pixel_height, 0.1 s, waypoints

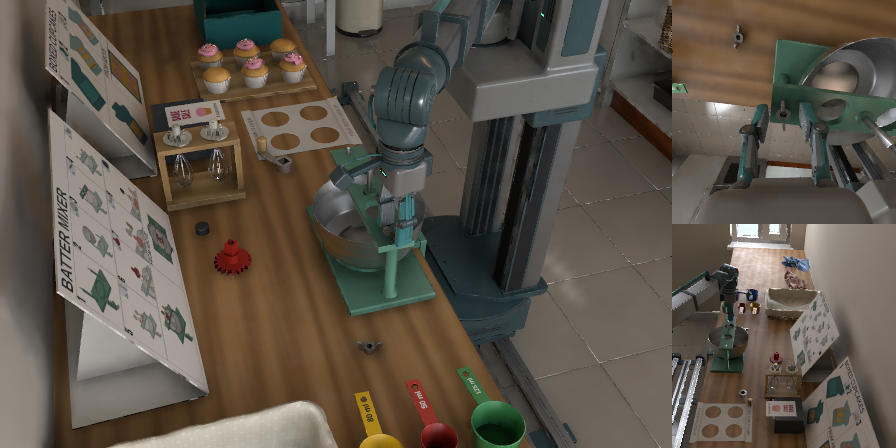R 94 728 838, 0 100 0, -45 0 89, 40. Base. Camera 885, 0 65 76, 100 -1 0

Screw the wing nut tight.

R394225157500500500506 B500500500
